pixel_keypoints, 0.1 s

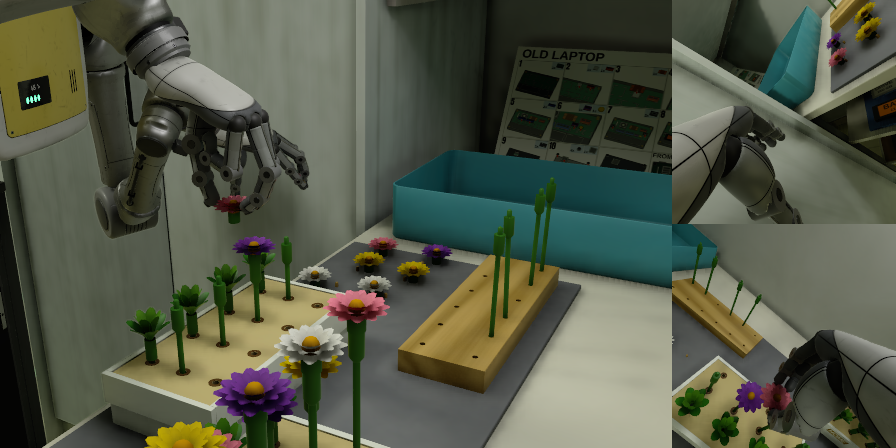R -109 -30 789, 1 94 34, 92 12 -37, 31, tips 15 26 134, 26 74 135, 7 73 135, -11 46 62. L -120 -64 1326, 19 75 63, -97 22 3, 104, tips 9 10 133, 25 -112 135, 6 -113 135, -11 -113 131. Base. Camera 459, -1 -94 -34

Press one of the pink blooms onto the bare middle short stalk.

R373298460367472459396478464t499507499i500496499m500497499r500500501 L414361500 B500500500
